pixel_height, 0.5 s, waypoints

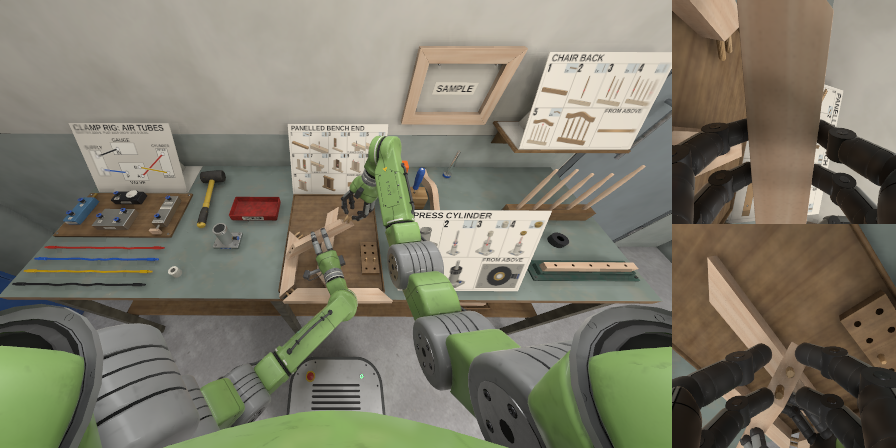R 62 617 499, -28 96 -4, 75 19 -63, 16, tips 19 -16 146, 18 16 147, -18 16 146, -18 -16 146. L -56 668 423, -30 11 95, -18 -98 5, 37, tips 19 25 146, 18 -28 146, -18 -27 146, -18 25 145. Base. Head 0 54. Camera 779, 0 81 58, 100 0 0

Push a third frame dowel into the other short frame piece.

R364234125519509466501t500500500i500500500m500501501r500500501 L320229130503509527486t500465483i500550472m500550472r500453473 B500500500 E500500
